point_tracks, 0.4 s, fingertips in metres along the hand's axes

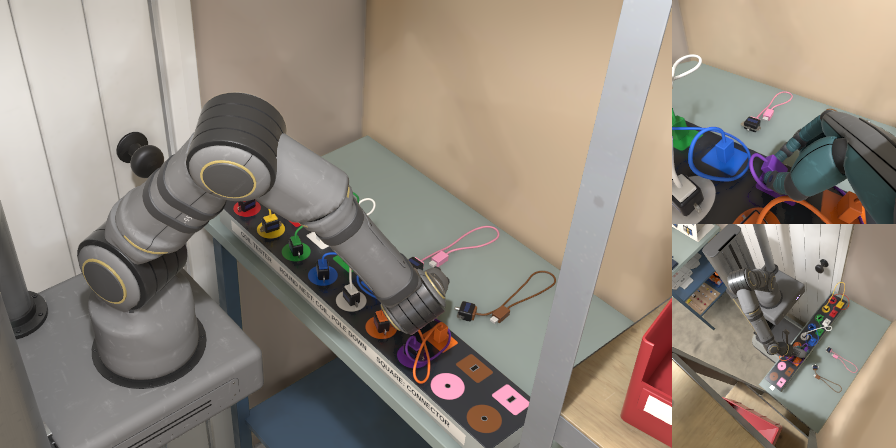R 103 106 1294, -35 35 87, 78 -39 48, 5, tips 12 26 104, 14 51 105, 6 37 55. Base. Camera 1838, 1 -76 -65
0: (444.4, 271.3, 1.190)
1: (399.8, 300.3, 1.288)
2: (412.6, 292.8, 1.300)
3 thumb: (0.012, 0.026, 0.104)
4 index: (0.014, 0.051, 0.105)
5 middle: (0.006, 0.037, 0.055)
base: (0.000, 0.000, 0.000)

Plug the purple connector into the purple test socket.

0: (442.7, 264.9, 1.189)
1: (403.8, 302.1, 1.285)
2: (413.8, 295.8, 1.295)
3 thumb: (0.013, 0.030, 0.103)
4 index: (0.014, 0.047, 0.104)
5 middle: (0.006, 0.037, 0.056)
